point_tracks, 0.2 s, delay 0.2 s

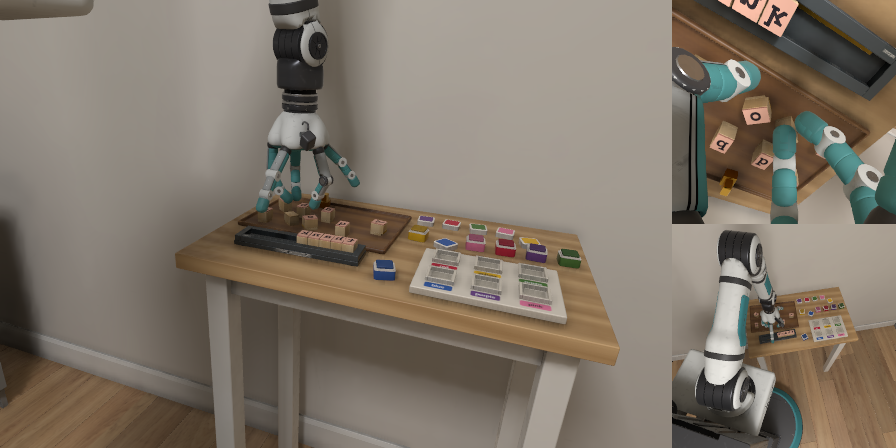R -68 -50 814, -5 93 36, -74 -27 62, 32, tips 0 -39 146, 112 -36 129, 10 13 147, -9 13 146, -112 -36 129. Base. Camera 328, 4 -93 -36
0: (298.4, 127.2, 0.771)
1: (307.4, 198.4, 0.798)
2: (287.4, 191.6, 0.830)
3: (0.000, -0.039, 0.146)
4: (0.112, -0.036, 0.129)
5: (0.010, 0.013, 0.147)
6: (-0.009, 0.013, 0.146)
7: (-0.112, -0.036, 0.129)
base: (0.000, 0.000, 0.000)

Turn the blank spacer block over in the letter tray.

0: (293.7, 124.8, 0.793)
1: (306.7, 192.6, 0.829)
2: (280.3, 189.5, 0.841)
3: (0.000, -0.040, 0.146)
4: (0.111, -0.036, 0.130)
7: (-0.111, -0.036, 0.130)
